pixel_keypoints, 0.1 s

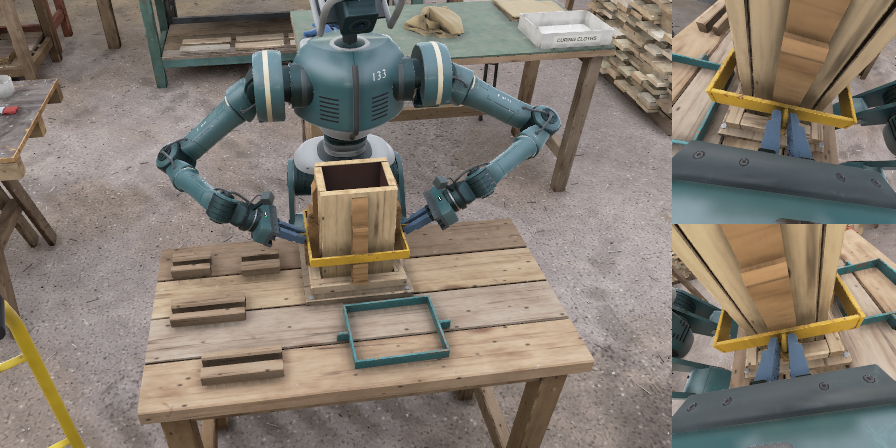R -90 30 1461, 85 32 42, 15 61 -78, 13. L 181 6 1486, -82 51 26, -14 -62 78, 10. Base. Camera 1063, -1 -78 -62

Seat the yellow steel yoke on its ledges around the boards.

R420495501462508506465528496 L610467501567496507571514496 B500500500
